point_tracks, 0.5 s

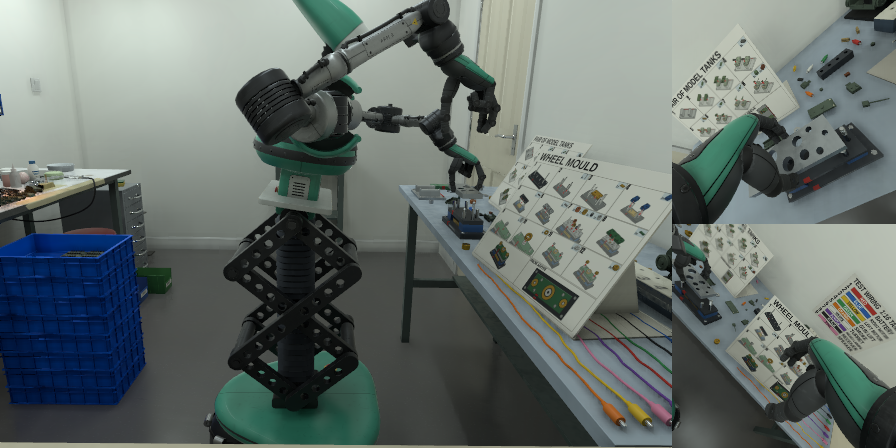R 256 -194 883, -1 96 26, 96 -6 27, 68, tips 15 5 124, 23 88 125, 6 88 125, -10 40 66, -21 39 59. L 390 -109 1345, 1 96 26, -100 1 -2, 52, tips 13 -14 124, 24 -81 125, 6 -81 125, -10 -43 55, -22 -42 51. Base. Camera 1164, 2 -97 -26
0: (469.4, 61.3, 0.852)
1: (444.0, 125.4, 0.871)
2: (483.2, 125.2, 0.895)
3: (0.015, 0.005, 0.124)
4: (0.023, 0.088, 0.125)
5: (0.006, 0.088, 0.125)
6: (-0.010, 0.040, 0.066)
7: (-0.021, 0.039, 0.059)
10: (466.7, 147.0, 1.313)
11: (452.1, 187.1, 1.345)
12: (475.7, 186.9, 1.346)
13: (0.013, -0.014, 0.124)
14: (0.024, -0.081, 0.125)
15: (0.006, -0.081, 0.125)
16: (-0.010, -0.043, 0.055)
17: (-0.022, -0.042, 0.051)
base: (0.000, 0.000, 0.000)

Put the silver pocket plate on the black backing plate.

0: (468.9, 61.1, 0.852)
1: (443.7, 125.3, 0.871)
2: (482.8, 125.1, 0.895)
10: (467.3, 146.4, 1.305)
11: (455.1, 186.8, 1.336)
12: (473.8, 186.6, 1.337)
13: (0.018, -0.052, 0.113)
14: (0.022, -0.061, 0.122)
15: (0.005, -0.062, 0.121)
